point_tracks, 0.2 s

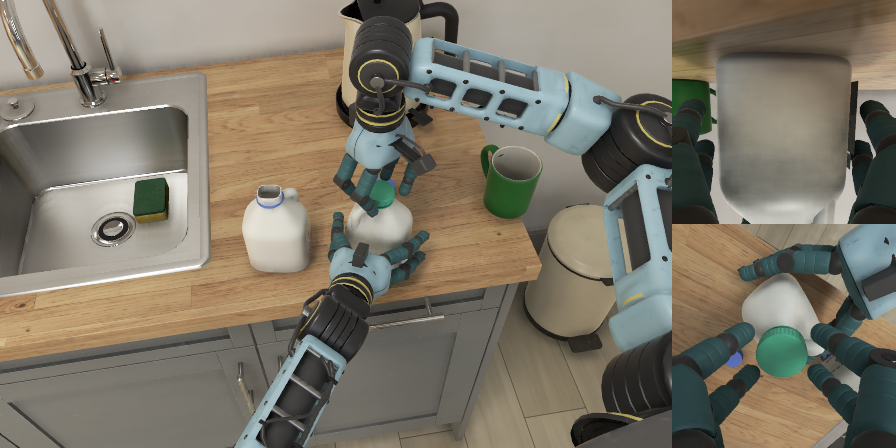R 60 -47 835, 5 62 78, -78 51 -36, 41, tips 20 -29 131, 19 28 131, -19 27 131, -19 -28 130. L 62 22 909, 30 -49 82, -95 -21 22, 112, tips 18 65 131, 19 -67 131, -19 -67 131, -19 65 132. Camera 782, -4 -62 -78
0: (379.1, 124.8, 0.741)
1: (394.3, 178.8, 0.846)
2: (361.4, 200.4, 0.824)
3: (0.020, -0.029, 0.131)
4: (0.019, 0.028, 0.131)
5: (-0.019, 0.027, 0.131)
6: (-0.019, -0.028, 0.130)
10: (354.6, 282.8, 0.811)
11: (334.8, 228.0, 0.924)
12: (419.1, 246.9, 0.895)
13: (0.018, 0.065, 0.131)
14: (0.019, -0.067, 0.131)
15: (-0.019, -0.067, 0.131)
16: (-0.019, 0.065, 0.132)

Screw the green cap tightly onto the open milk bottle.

0: (379.6, 117.6, 0.731)
1: (395.0, 173.1, 0.836)
2: (361.6, 194.9, 0.814)
3: (0.019, -0.029, 0.131)
4: (0.019, 0.029, 0.131)
5: (-0.019, 0.028, 0.131)
6: (-0.019, -0.028, 0.131)
10: (354.6, 282.7, 0.812)
11: (334.7, 228.0, 0.924)
12: (419.0, 246.8, 0.895)
14: (0.019, -0.066, 0.131)
16: (-0.019, 0.066, 0.131)
